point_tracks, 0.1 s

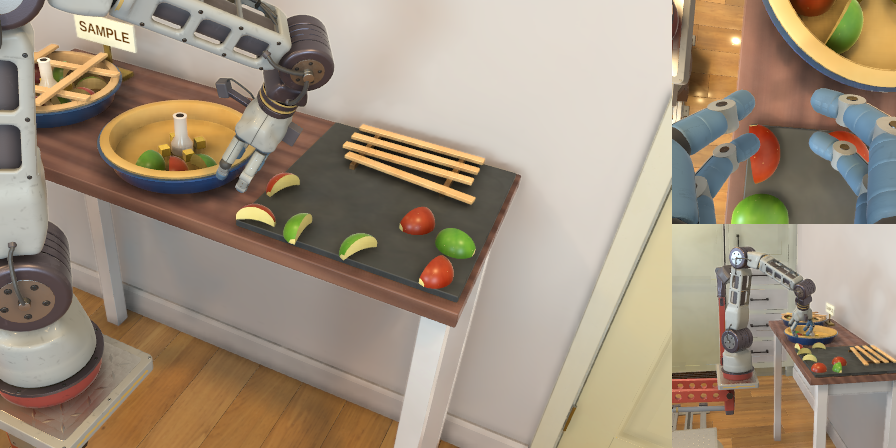R -154 -91 1091, -44 56 70, 31 -64 70, 40, tips 19 -28 147, 18 27 147, -18 28 146, -18 -28 146. Base. Camera 683, 7 -80 -60
0: (267.0, 117.2, 1.006)
1: (231.9, 177.8, 1.070)
2: (247.1, 156.4, 1.111)
3: (0.019, -0.028, 0.147)
4: (0.018, 0.027, 0.147)
5: (-0.018, 0.028, 0.146)
6: (-0.018, -0.028, 0.146)
base: (0.000, 0.000, 0.000)

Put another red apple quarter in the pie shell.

0: (277.3, 128.3, 0.999)
1: (240.7, 190.3, 1.059)
2: (253.1, 167.5, 1.102)
5: (-0.018, 0.027, 0.146)
6: (-0.018, -0.027, 0.146)
